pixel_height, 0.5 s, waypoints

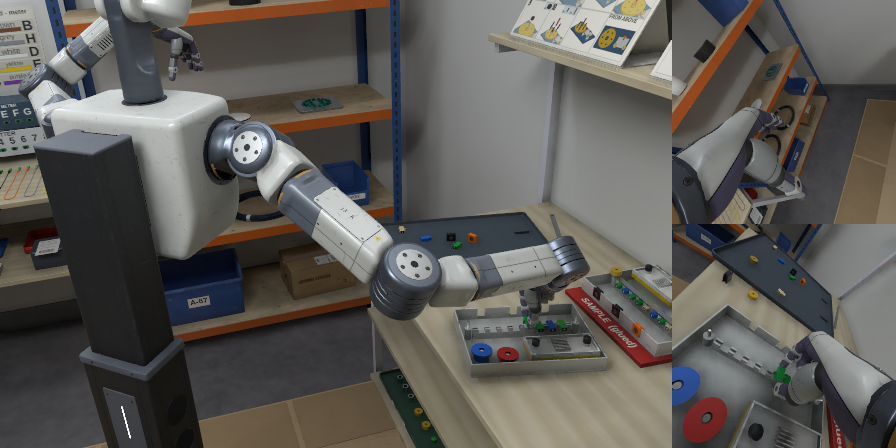R 355 766 1075, -1 100 1, -1 -1 100, 12, tips 15 28 124, 16 66 126, 7 45 63, -10 43 56, -22 42 51. L -427 350 1699, 0 100 0, -41 0 -91, 96, tips 15 12 123, 21 -106 124, 4 -106 125, -13 -107 122, -28 -104 102. Base. Camera 814, -3 44 90, 100 6 0

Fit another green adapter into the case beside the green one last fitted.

R527318045500501499488t502517495i502483495m500500500r500500500l501499501 L185070464 B500500500
